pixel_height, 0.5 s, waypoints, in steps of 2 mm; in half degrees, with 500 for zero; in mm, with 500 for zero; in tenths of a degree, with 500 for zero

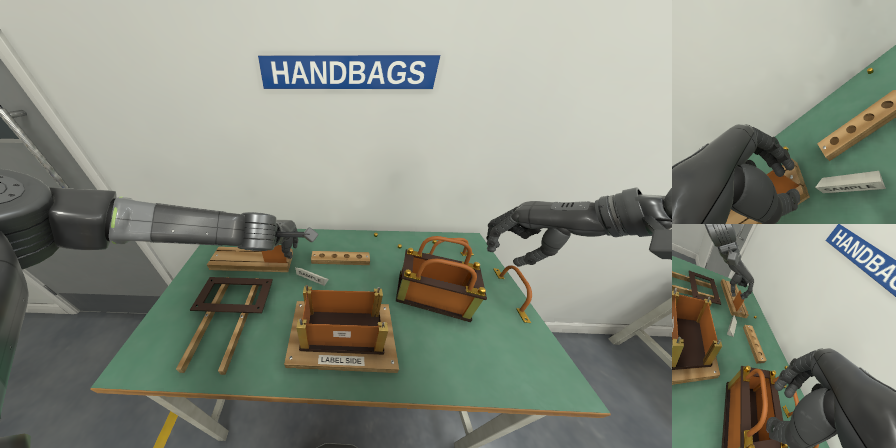R 329 307 309, -12 98 13, -66 -18 73, 31, tips 15 23 125, 24 70 126, 6 69 125, -10 40 66, -21 39 59. L -133 457 473, 1 99 16, -5 16 -99, 22, tips 15 -28 124, 23 -65 126, 6 -65 125, -10 -40 66, -21 -39 60. Base. Camera 1409, 0 61 79, 100 0 0

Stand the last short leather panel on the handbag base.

R506251551500500500500t500500500i499500500m500500500l500500500 L270238466501500500499t500500500i500499500m500500500r500500500l500499499 B500500500
